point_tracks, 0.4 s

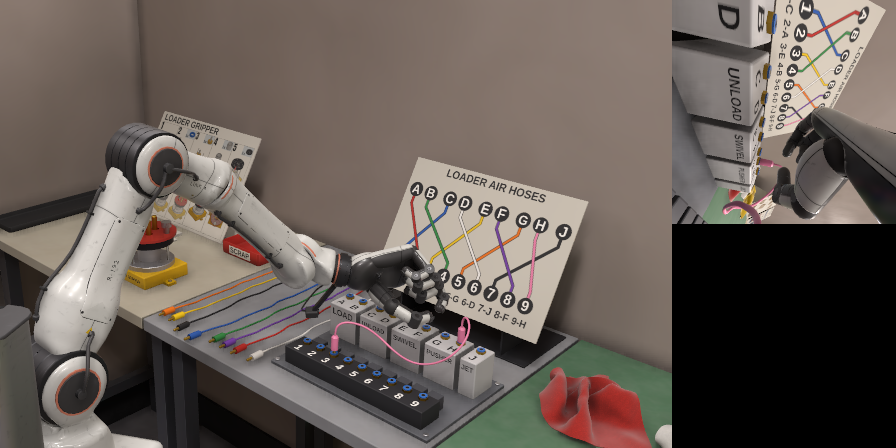R 198 175 1626, 74 57 -35, 63 -43 65, 9, tips 21 44 154, 25 87 156, 9 62 95, -14 58 83, -31 57 75. Base. Camera 890, 2 -93 -36
0: (390.4, 277.5, 1.668)
1: (434.6, 318.5, 1.617)
2: (443.0, 311.0, 1.636)
3: (0.021, 0.044, 0.154)
4: (0.025, 0.087, 0.156)
5: (0.009, 0.062, 0.095)
6: (-0.014, 0.058, 0.083)
7: (-0.031, 0.057, 0.075)
base: (0.000, 0.000, 0.000)

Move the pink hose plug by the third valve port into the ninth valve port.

0: (333.1, 272.6, 1.675)
1: (376.1, 312.6, 1.625)
2: (384.1, 306.4, 1.645)
3: (0.024, 0.046, 0.155)
4: (0.025, 0.088, 0.157)
5: (0.009, 0.061, 0.104)
6: (-0.014, 0.057, 0.090)
7: (-0.031, 0.056, 0.082)
